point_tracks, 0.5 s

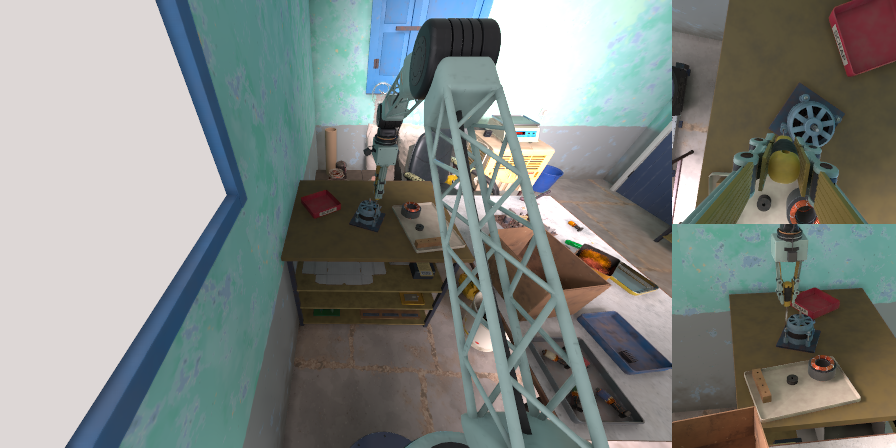R 198 -152 1105, 0 75 66, -5 -66 75, 29. Base. Camera 837, 0 -75 -66
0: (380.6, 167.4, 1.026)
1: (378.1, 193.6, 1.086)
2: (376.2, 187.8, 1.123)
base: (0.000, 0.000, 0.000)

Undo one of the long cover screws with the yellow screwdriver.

0: (380.3, 168.8, 1.030)
1: (376.8, 193.0, 1.101)
2: (377.2, 190.7, 1.116)
